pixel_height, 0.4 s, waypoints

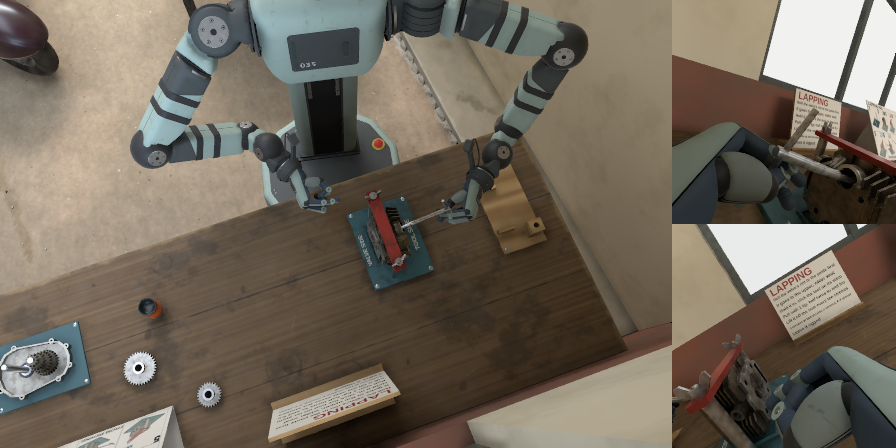R -28 1234 456, 97 17 -16, -16 1 -99, 0, tips 17 37 67, 15 40 104, 5 37 62, -8 34 55. L 201 1230 413, -91 30 -29, -22 25 94, 0, tips 12 -52 97, 18 -35 102, 3 -24 94, -9 -37 46. Base. Camera 1335, -2 95 31, 100 2 0

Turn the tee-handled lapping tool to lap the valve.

R335198101500500500500t500500500i500499500m500500500r500500500 L437210112556480521500t506481485i496514492m500500500r500500501 B500500500
